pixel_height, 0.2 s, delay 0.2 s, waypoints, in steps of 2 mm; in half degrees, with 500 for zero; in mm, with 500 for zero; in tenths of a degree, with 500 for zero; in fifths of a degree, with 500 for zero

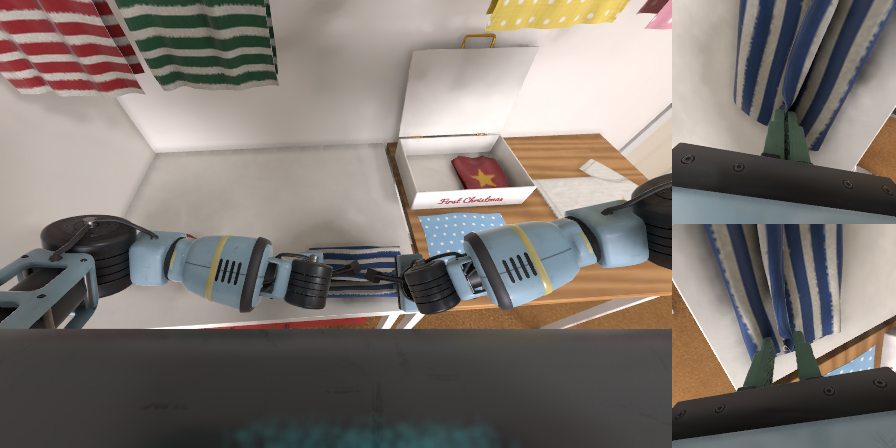R 150 591 251, -3 90 44, -5 -44 90, 24. L -51 592 258, -3 89 45, 6 45 -89, 2. Base. Head 0 55. Camera 737, 0 82 57, 100 0 0

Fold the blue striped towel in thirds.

R397281074493500499500 L314280074493500500522 B500500500 E500499
